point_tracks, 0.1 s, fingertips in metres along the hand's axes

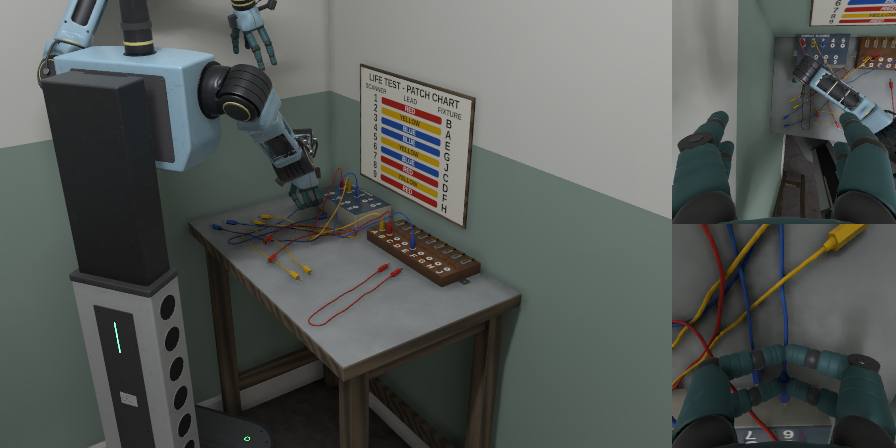R -89 -44 2020, 5 89 45, -52 -36 78, 0, tips 19 -4 110, 19 7 111, -19 10 108, -19 -10 108. L -215 -446 1766, 11 75 66, 59 48 -64, 112, tips 19 66 131, 19 -66 131, -19 -66 131, -19 66 131. Base. Camera 853, -2 -90 -43
0: (302.7, 171.6, 1.966)
1: (307.2, 209.6, 2.013)
2: (304.0, 207.3, 2.028)
3 thumb: (0.019, -0.004, 0.110)
4 index: (0.019, 0.007, 0.111)
5 middle: (-0.019, 0.010, 0.108)
6 ring: (-0.019, -0.010, 0.108)
10: (244.4, 10.3, 1.687)
11: (266.5, 61.9, 1.723)
12: (240.7, 45.9, 1.808)
13 thumb: (0.019, 0.066, 0.131)
14 index: (0.019, -0.066, 0.131)
15 middle: (-0.019, -0.066, 0.131)
16 ring: (-0.019, 0.066, 0.131)
base: (0.000, 0.000, 0.000)

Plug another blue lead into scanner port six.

0: (302.4, 169.7, 1.961)
1: (307.5, 207.2, 2.011)
2: (304.2, 204.9, 2.026)
3 thumb: (0.019, 0.000, 0.107)
4 index: (0.019, 0.000, 0.105)
5 middle: (-0.019, 0.007, 0.106)
6 ring: (-0.019, -0.007, 0.106)
